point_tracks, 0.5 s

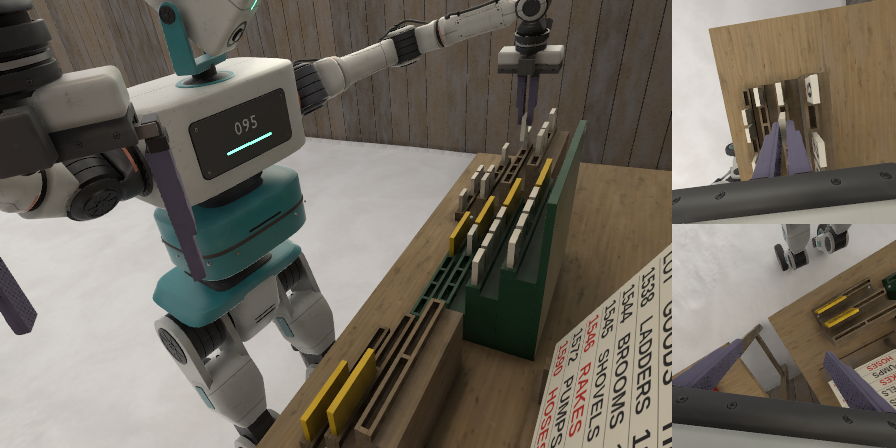R -188 53 369, 13 85 52, 93 -28 22, 128. L 460 -256 1069, 18 79 58, 85 17 -50, 9. Base. Camera 612, -13 -85 -52
0: (42.6, 153.4, 0.307)
1: (13.9, 315.1, 0.353)
2: (199.2, 260.0, 0.385)
10: (528.2, 68.3, 0.999)
11: (531.0, 117.9, 1.062)
12: (518.3, 117.3, 1.076)
base: (0.000, 0.000, 0.000)

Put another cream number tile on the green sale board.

0: (42.7, 153.6, 0.307)
1: (14.0, 315.3, 0.353)
2: (199.3, 260.1, 0.385)
10: (517.5, 69.6, 0.918)
11: (518.8, 123.1, 0.983)
12: (509.5, 122.5, 0.993)
